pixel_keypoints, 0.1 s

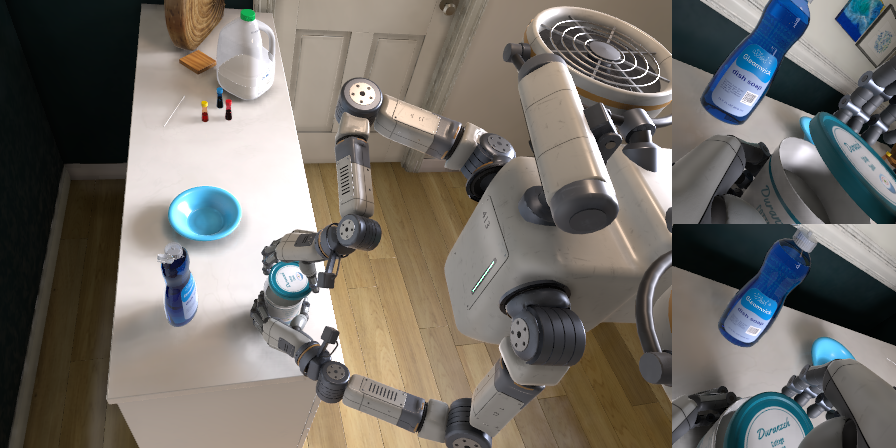R -92 109 1018, -16 63 76, -92 -37 11, 91, tips 15 -8 124, 21 97 125, 4 98 125, -13 93 122, -27 92 108. L -115 165 1088, -4 -58 81, 99 10 12, 75, tips 15 -2 124, 21 -92 125, 4 -92 125, -13 -91 121, -27 -89 109. Camera 1013, 16 -62 -77

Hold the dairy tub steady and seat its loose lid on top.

R455530504473595505430569505t500515503i500491501m500495500r500499500l500500501 L444675500465614499428608501t501487501i500506501m500502500r500501500l500499500
